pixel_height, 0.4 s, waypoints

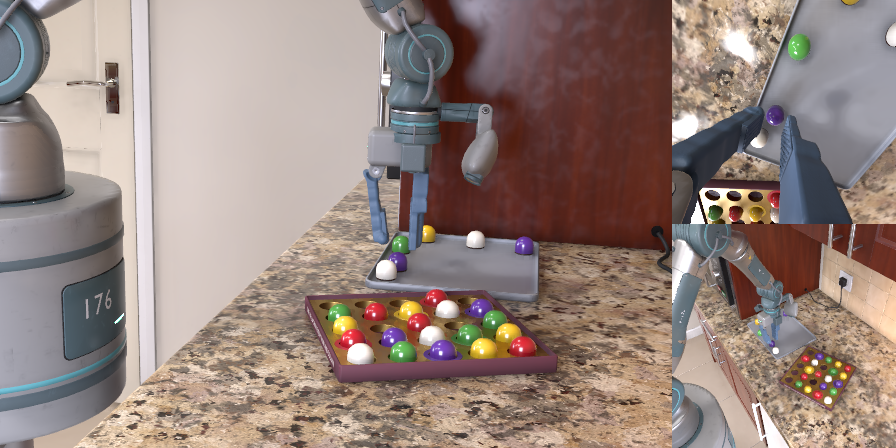R 106 312 1242, -1 100 0, 100 1 -8, 26. Camera 361, 1 23 97, 100 -2 0

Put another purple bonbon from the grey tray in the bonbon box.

R407255024
